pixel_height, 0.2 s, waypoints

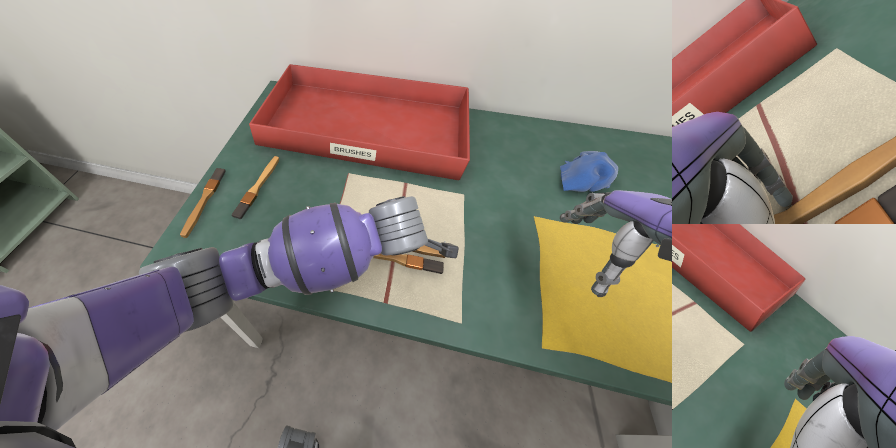R 357 365 210, 0 100 0, 12 0 99, 96, tips 15 -12 123, 21 106 124, 4 106 125, -13 107 122. L 126 529 327, 0 100 0, -25 0 -97, 9, tips 15 -30 124, 15 -64 126, 7 -45 63, -10 -42 56. Base. Head 15 55. Camera 548, 0 82 57, 100 0 0

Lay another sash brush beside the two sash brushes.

R585248183500501500500 L394240019500501500499t500501500i500500500r500500500 B500500500
